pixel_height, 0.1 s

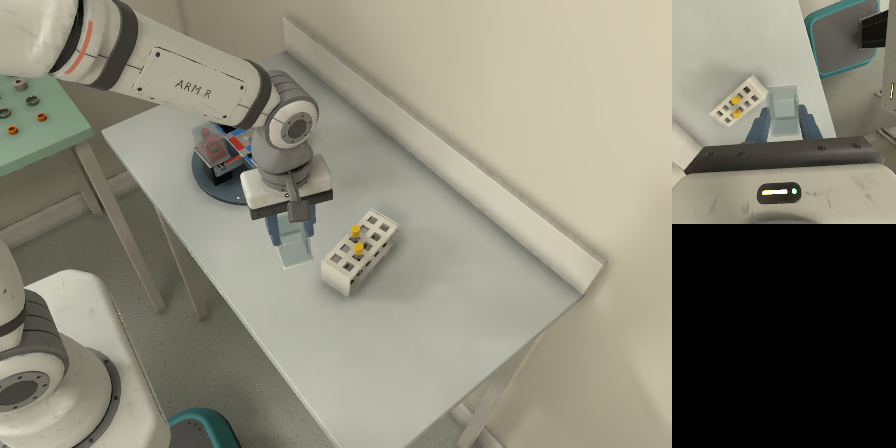R -61 635 487, 0 100 0, -94 0 -33, 39. Base. Camera 818, 0 79 62, 100 -1 0

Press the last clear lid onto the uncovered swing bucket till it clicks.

R276195188501523500491 B500500500
